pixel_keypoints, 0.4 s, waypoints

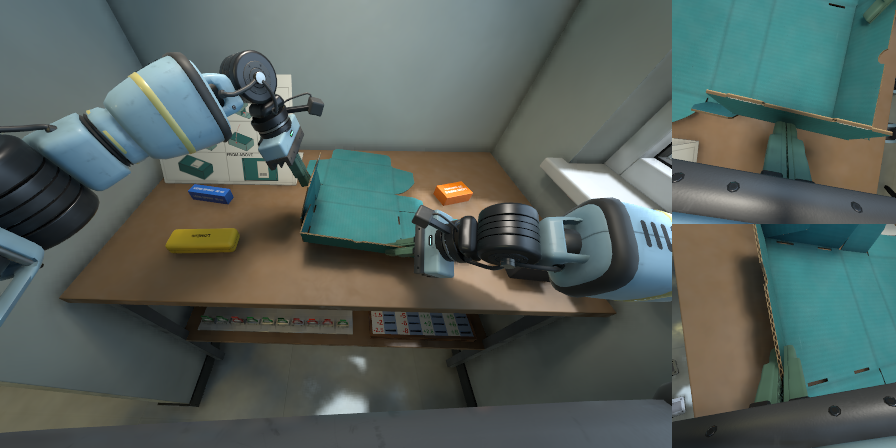R 121 55 479, -56 19 81, 14 -94 31, 3. L -71 -100 503, 33 63 70, -11 76 -64, 0. Base. Head -2 49. Camera 456, 0 -66 -75

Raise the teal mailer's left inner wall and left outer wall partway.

R601529511553546518554535513 L397365298441451349447422373 B500500500 E500500
